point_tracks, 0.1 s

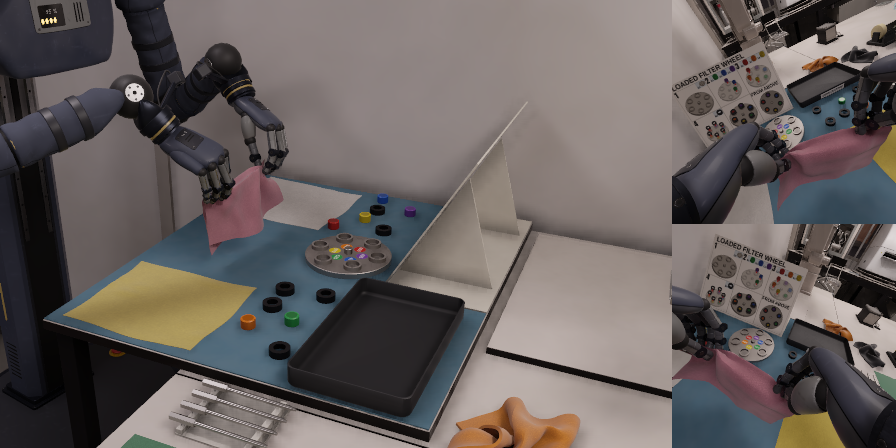R -211 -63 1364, 16 74 65, 91 15 -39, 0, tips 13 52 119, 22 47 123, 3 57 125, -13 48 122, -28 50 109. L -154 -112 1478, -10 98 16, -91 -16 38, 0, tips 16 -52 122, 21 -70 125, 4 -66 125, -12 -65 122, -28 -67 109. Base. Camera 670, 2 -91 -41
0: (199.1, 133.4, 1.285)
1: (212.8, 187.1, 1.368)
2: (222.2, 188.6, 1.360)
3: (0.013, 0.052, 0.119)
4: (0.022, 0.047, 0.123)
5: (0.003, 0.057, 0.125)
6: (-0.013, 0.048, 0.122)
7: (-0.028, 0.050, 0.109)
10: (261.3, 103.4, 1.460)
11: (251.3, 164.7, 1.482)
12: (260.5, 166.1, 1.474)
13: (0.016, -0.052, 0.122)
14: (0.021, -0.070, 0.125)
15: (0.004, -0.066, 0.125)
16: (-0.012, -0.065, 0.122)
17: (-0.028, -0.067, 0.109)
base: (0.000, 0.000, 0.000)

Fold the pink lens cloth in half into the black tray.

0: (196.3, 135.2, 1.260)
1: (211.8, 190.3, 1.341)
2: (221.4, 191.5, 1.333)
3: (0.019, 0.071, 0.107)
4: (0.019, 0.034, 0.116)
5: (0.004, 0.045, 0.120)
7: (-0.027, 0.050, 0.109)
10: (259.8, 104.1, 1.434)
11: (251.1, 166.8, 1.456)
12: (260.2, 167.8, 1.448)
13: (0.016, -0.055, 0.121)
14: (0.021, -0.069, 0.125)
15: (0.004, -0.063, 0.125)
